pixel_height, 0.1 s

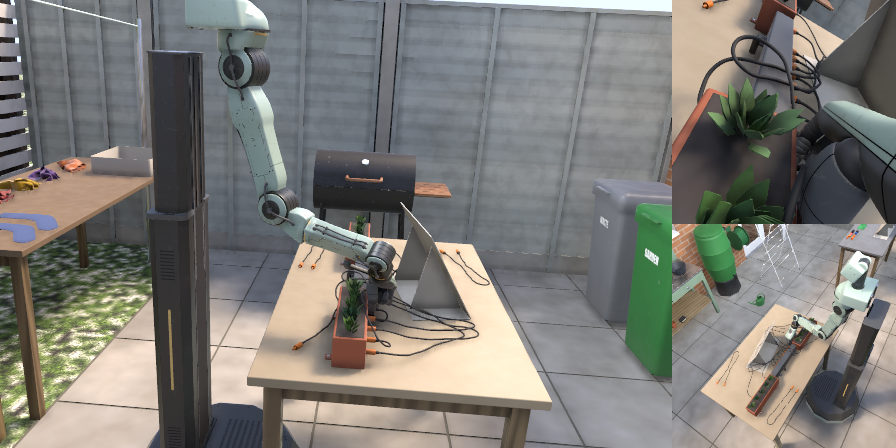R 154 778 1595, -11 99 -2, 36 6 93, 0, tips 19 43 128, 24 68 131, 8 54 76, -13 51 68. Base. Camera 803, 1 30 96, 100 -5 0

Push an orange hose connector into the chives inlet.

R373311025500500499504t504494502i500508499m500500510r500499510 B500500500
